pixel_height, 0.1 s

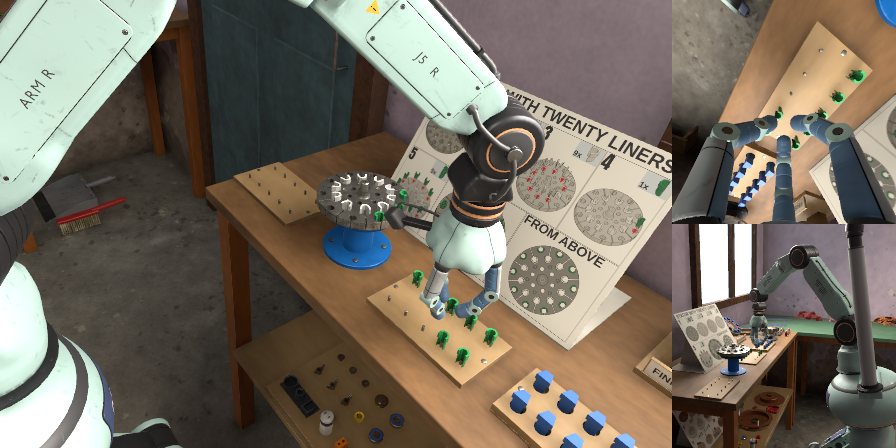R 184 482 482, 0 100 0, 76 0 65, 19, tips 0 -17 146, 15 9 147, -16 9 147. Base. Camera 568, 4 60 80, 100 -7 0

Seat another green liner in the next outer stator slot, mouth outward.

R448318064500504499499t500501500i500500500m500500500 B500500500
